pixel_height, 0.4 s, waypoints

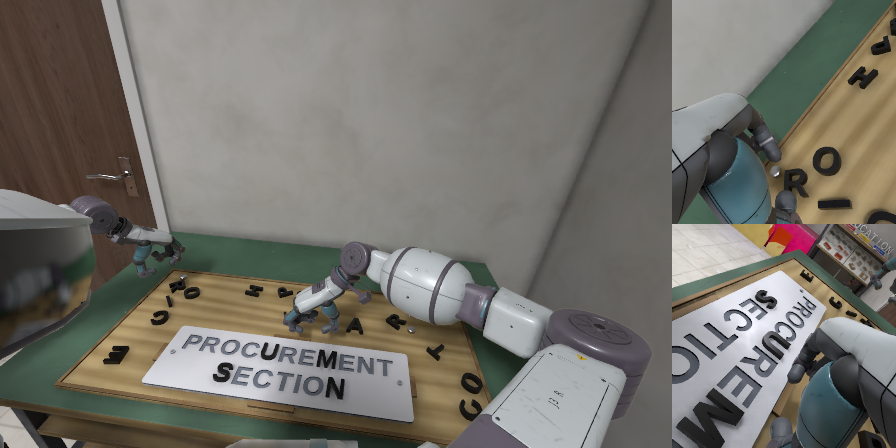R -34 635 598, -1 100 0, -100 -1 -5, 28, tips 24 25 134, 24 92 135, 9 54 93. L -503 573 765, 0 100 0, -54 0 -84, 23, tips 24 -28 134, 25 -88 135, 9 -54 93. Base. Camera 689, 2 46 89, 100 -5 0

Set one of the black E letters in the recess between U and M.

R293311045500473500501t500500500i500500500m500501500 L162268116500500500500t500501500i500500500m500500500 B500500500
